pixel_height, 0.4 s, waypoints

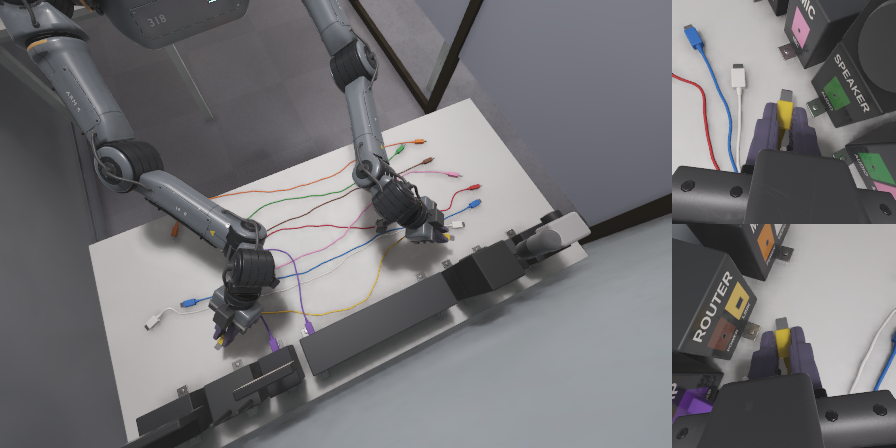R -233 720 -2, -41 71 -58, -81 1 58, 15. L 269 714 232, 69 71 -11, -16 0 -99, 15. Base. Camera 794, 1 94 34, 100 -2 0

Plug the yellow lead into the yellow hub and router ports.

R216338084500450500485 L396254084501546501485 B500500500
